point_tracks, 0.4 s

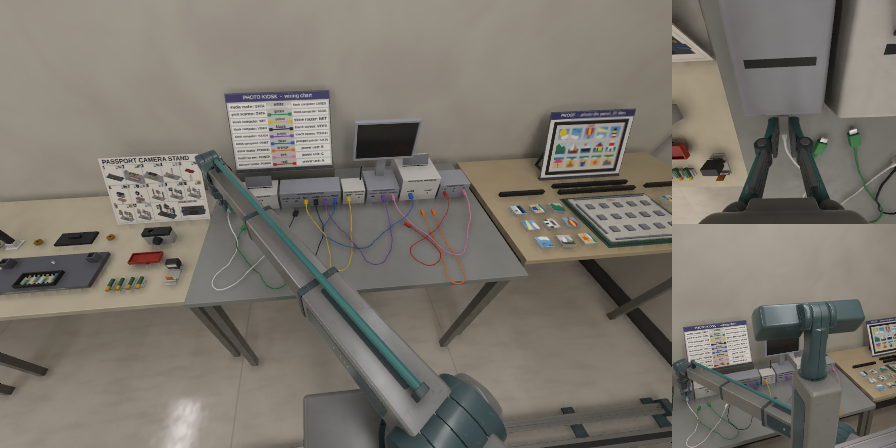R -451 -69 1095, -1 66 75, 100 -6 6, 12. Base. Camera 1659, 0 -68 -73
0: (217.9, 184.6, 1.004)
1: (223.4, 206.8, 1.094)
2: (231.3, 206.4, 1.096)
base: (0.000, 0.000, 0.000)

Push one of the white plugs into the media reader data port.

0: (218.6, 182.7, 1.013)
1: (225.4, 204.8, 1.102)
2: (230.3, 204.5, 1.104)
